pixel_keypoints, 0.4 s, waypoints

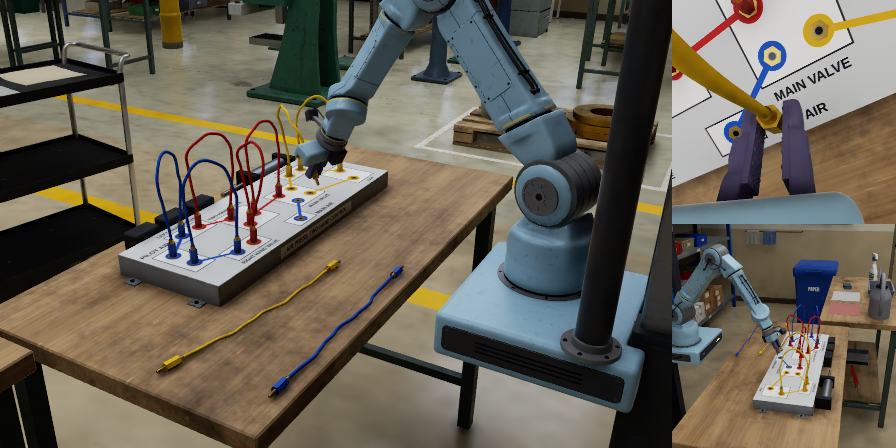R -44 -120 1598, -35 65 67, 71 -28 64, 14. Base. Camera 685, 1 -91 -42

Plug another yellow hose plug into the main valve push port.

R496368556461406554466402549 B500500500
